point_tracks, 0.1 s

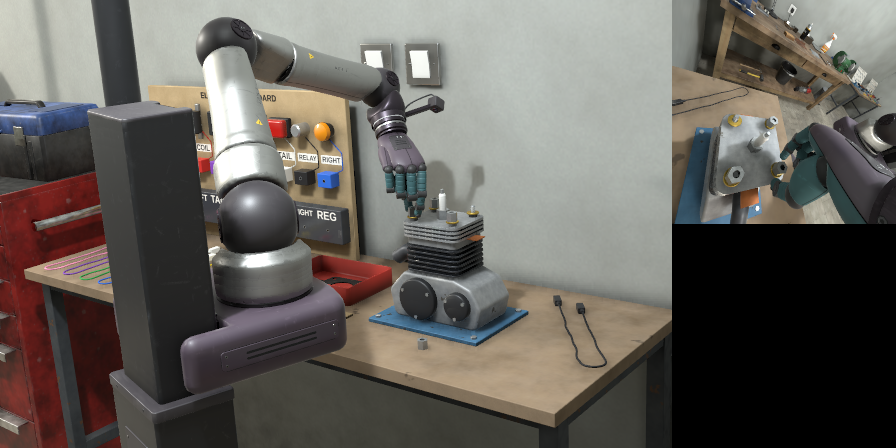R 141 -31 1727, 8 96 26, 25 23 -94, 17, tips 14 24 124, 16 69 125, 6 43 72, -10 40 63, -21 39 57. Base. Camera 1451, -7 -96 -26
0: (408.6, 141.2, 1.696)
1: (409.0, 204.0, 1.745)
2: (415.7, 208.4, 1.710)
3: (0.014, 0.024, 0.124)
4: (0.016, 0.069, 0.125)
5: (0.006, 0.043, 0.072)
6: (-0.010, 0.040, 0.063)
7: (-0.021, 0.039, 0.057)
base: (0.000, 0.000, 0.000)

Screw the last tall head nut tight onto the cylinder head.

0: (408.5, 138.6, 1.694)
1: (406.6, 202.0, 1.741)
2: (417.9, 205.4, 1.710)
3: (0.015, 0.025, 0.125)
4: (0.015, 0.068, 0.125)
5: (0.007, 0.044, 0.074)
6: (-0.010, 0.041, 0.064)
7: (-0.021, 0.039, 0.059)
